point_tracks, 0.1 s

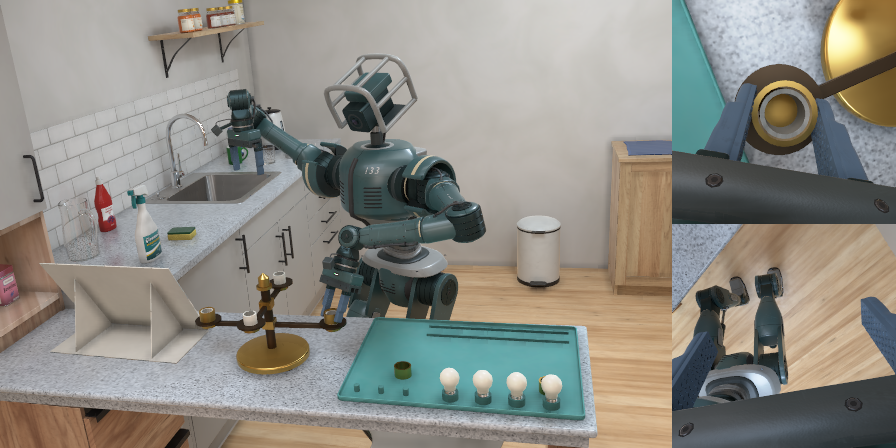R -268 -169 2106, 9 94 32, -69 -17 70, 110. L -11 237 1796, -27 96 0, -67 -19 71, 42. Base. Camera 920, -9 -94 -32
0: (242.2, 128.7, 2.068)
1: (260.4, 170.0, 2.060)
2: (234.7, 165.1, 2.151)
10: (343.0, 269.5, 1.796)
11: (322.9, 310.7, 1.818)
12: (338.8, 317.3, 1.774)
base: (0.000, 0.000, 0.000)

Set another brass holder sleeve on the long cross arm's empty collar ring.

0: (242.1, 128.7, 2.068)
1: (260.3, 170.1, 2.060)
2: (234.6, 165.2, 2.151)
10: (343.1, 270.6, 1.797)
11: (324.3, 312.2, 1.816)
12: (337.7, 317.9, 1.778)
